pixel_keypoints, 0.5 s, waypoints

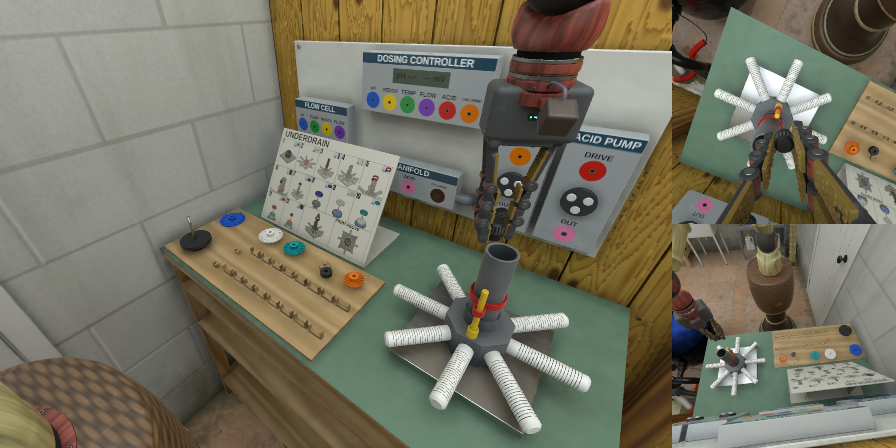R 219 -1 434, 3 83 56, -98 -9 19, 20. Base. Camera 571, -3 -83 -56

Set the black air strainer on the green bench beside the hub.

R675469614666574597643568597
